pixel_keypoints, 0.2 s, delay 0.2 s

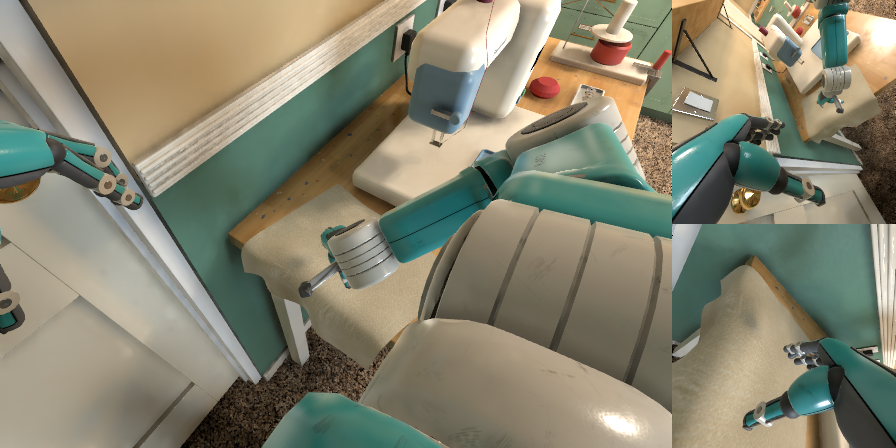R 2 58 523, 9 58 81, -39 -73 56, 63, tips 10 -8 81, 13 70 82, 3 70 83, -9 70 81, -19 68 68. L -134 12 176, 0 61 79, -34 74 -58, 63, tips 10 8 81, 14 -69 82, 3 -70 83, -8 -70 80, -19 -69 68. Head -55 52. Camera 1257, 0 -61 -79

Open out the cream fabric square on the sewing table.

R512479524516586519503522515t500500500i500500500m500500500r500500500l500500500 L070126500 E500499
